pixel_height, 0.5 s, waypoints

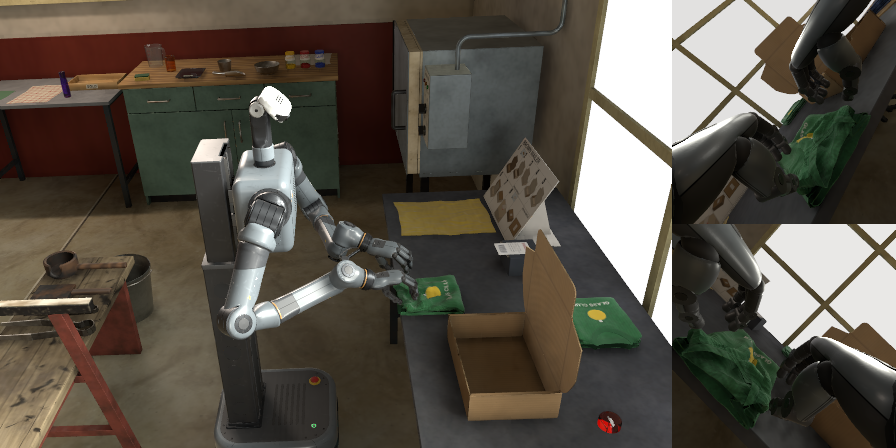R 168 1138 1580, 52 85 0, 84 -51 18, 29, tips 17 24 123, 26 70 125, 6 70 125, -15 70 121. L 167 1137 1719, 53 85 -1, -77 49 41, 30, tips 17 -24 124, 26 -70 125, 6 -70 124, -15 -70 121. Base. Camera 1210, -2 48 87, 100 4 0

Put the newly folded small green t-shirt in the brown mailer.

R402292085499500507499t500500500i500500500m500501499r500500500 L398267085500500507501t500500500i500500500m500500500r500500500 B500500500
